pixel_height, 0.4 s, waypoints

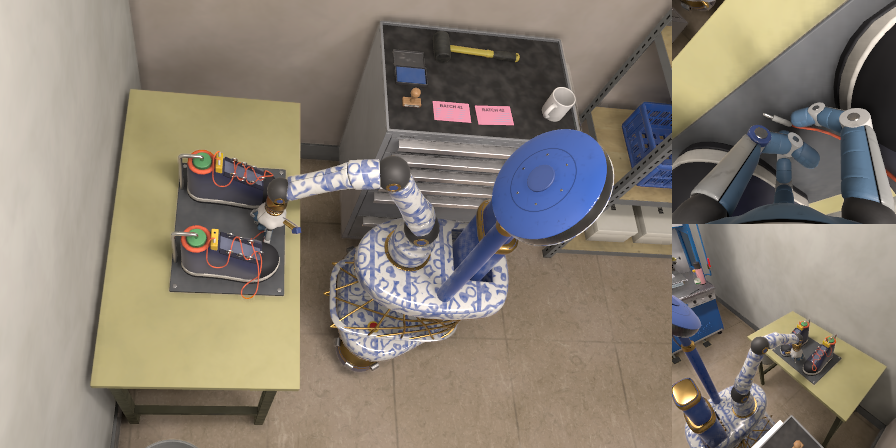R 110 1949 917, -7 100 -3, -89 -8 -44, 26, tips 0 28 102, 15 8 133, -15 9 132. Base. Camera 1962, 15 89 44, 99 -17 0

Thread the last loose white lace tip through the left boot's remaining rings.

R266230011500500500493t500500498i492496502m508496502 B500500500
